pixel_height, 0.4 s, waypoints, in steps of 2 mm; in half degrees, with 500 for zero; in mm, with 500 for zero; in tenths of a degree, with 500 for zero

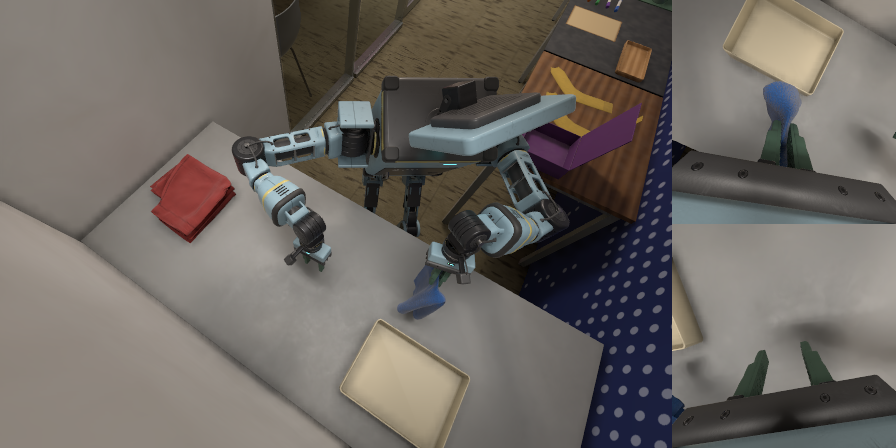R -35 971 310, 5 98 -18, -85 14 52, 46. L 311 825 217, -10 94 -33, -95 1 31, 10. Base. Camera 1907, 3 90 43, 100 -4 0

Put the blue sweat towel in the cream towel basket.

L435280541500500500498 B521518464
